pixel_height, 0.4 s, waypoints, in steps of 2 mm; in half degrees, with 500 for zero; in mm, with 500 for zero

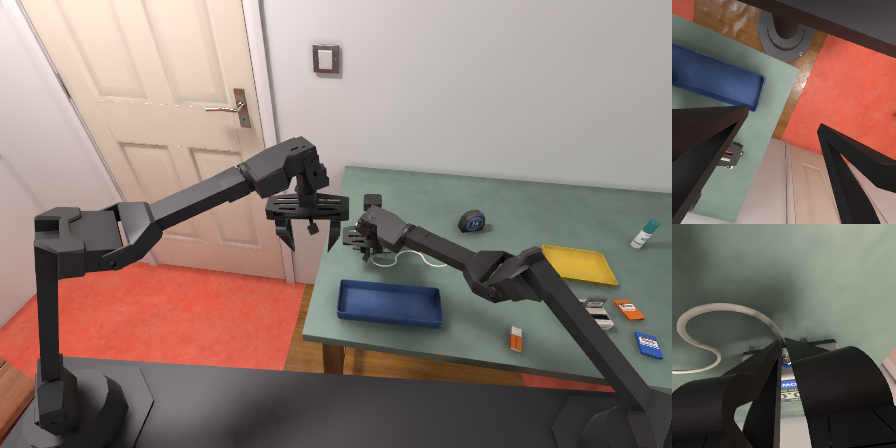R 100 682 649, 8 92 38, -99 5 9, 5. L -50 475 468, 1 100 -4, -100 1 3, 66. Camera 1514, 0 67 75, 100 0 0

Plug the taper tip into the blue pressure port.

R370250416502521509495 L310244519
